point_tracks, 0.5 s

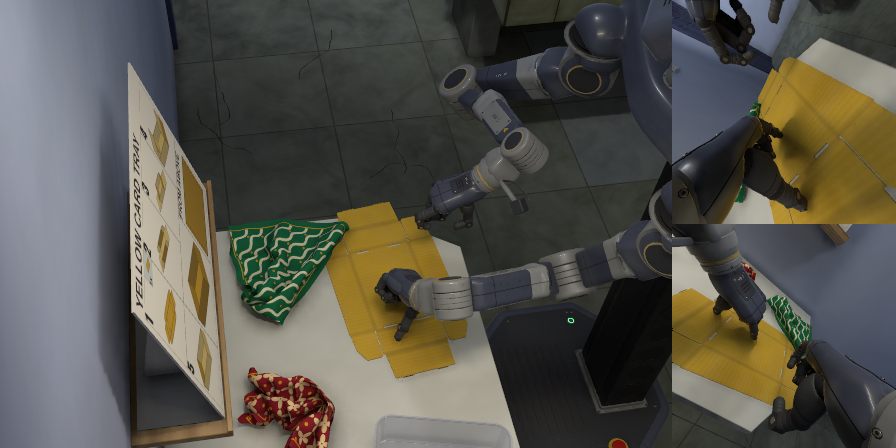R 207 11 1778, -15 63 76, -98 3 -22, 29, tips 16 16 107, 16 78 108, 6 44 74, -10 40 66, -22 39 60. L 110 166 1741, -38 62 69, 19 78 -59, 66, tips 14 10 124, 16 -99 126, 6 -44 75, -10 -40 67, -22 -39 60. Base. Camera 1484, 1 -62 -79
0: (455.1, 188.5, 1.687)
1: (451.6, 228.0, 1.784)
2: (427.9, 228.8, 1.773)
3: (0.016, 0.016, 0.107)
4: (0.016, 0.078, 0.108)
5: (0.006, 0.044, 0.074)
6: (-0.010, 0.040, 0.066)
7: (-0.022, 0.039, 0.060)
10: (419.6, 273.0, 1.659)
11: (397.0, 327.7, 1.716)
12: (386.9, 290.5, 1.767)
13: (0.014, 0.010, 0.124)
14: (0.016, -0.099, 0.126)
15: (0.006, -0.044, 0.075)
16: (-0.010, -0.040, 0.067)
17: (-0.022, -0.039, 0.060)
base: (0.000, 0.000, 0.000)

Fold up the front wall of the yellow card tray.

0: (446.1, 210.3, 1.734)
1: (443.1, 247.6, 1.831)
2: (420.7, 250.4, 1.818)
3: (0.016, 0.016, 0.106)
7: (-0.021, 0.039, 0.060)
10: (417.7, 278.6, 1.678)
11: (396.5, 330.6, 1.738)
12: (389.0, 300.6, 1.783)
13: (0.022, 0.002, 0.126)
14: (0.029, -0.096, 0.127)
15: (0.006, -0.043, 0.075)
17: (-0.021, -0.038, 0.060)
